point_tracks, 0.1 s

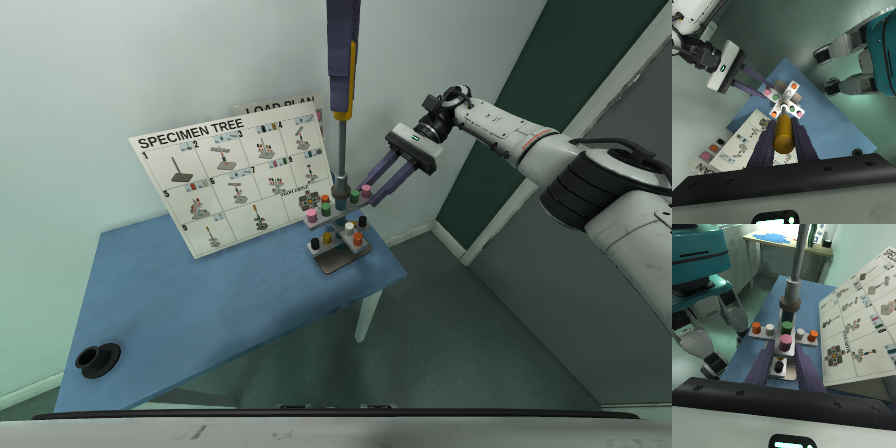R 74 -67 515, -69 70 16, -53 -65 55, 36. L 10 -181 317, 0 64 76, -25 74 -62, 27. Base. Head 0 50. Camera 1307, 0 -64 -76
0: (406.0, 154.6, 0.496)
1: (374.9, 201.0, 0.499)
2: (360.0, 187.0, 0.530)
10: (344.8, -33.9, 0.225)
11: (337.7, 101.9, 0.302)
12: (345.4, 89.0, 0.332)
base: (0.000, 0.000, 0.000)
head: (-0.001, 0.870)

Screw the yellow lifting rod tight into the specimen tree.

0: (406.1, 154.7, 0.496)
1: (373.6, 199.9, 0.502)
2: (361.2, 188.2, 0.527)
10: (344.7, -33.9, 0.225)
11: (334.2, 99.1, 0.308)
12: (350.2, 91.5, 0.325)
